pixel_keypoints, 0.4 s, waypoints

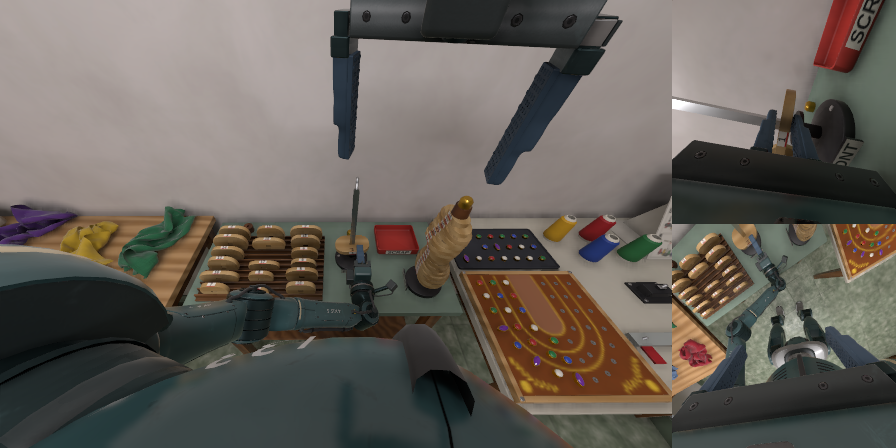R 67 -59 184, 0 69 72, 95 23 -22, 110. L 77 89 731, 1 -72 69, 0 69 72, 22. Base. Head 18 46. Camera 1432, 0 -69 -72

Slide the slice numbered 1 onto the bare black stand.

R652087499 L525598440521552451522542462 B500500500 E503498
